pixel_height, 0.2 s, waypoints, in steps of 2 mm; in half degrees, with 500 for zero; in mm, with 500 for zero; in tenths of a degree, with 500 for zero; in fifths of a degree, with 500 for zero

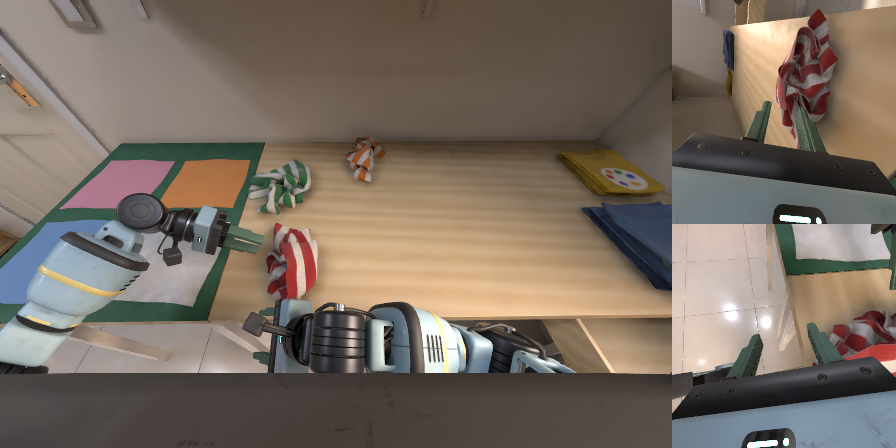R -140 471 104, -69 70 20, 1 -26 96, 63. L -185 429 283, 87 49 0, -49 87 -1, 36. Base. Head 0 52. Camera 1305, 0 78 62, 100 0 0

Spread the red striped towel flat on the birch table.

R261332415477514495500 L254243438
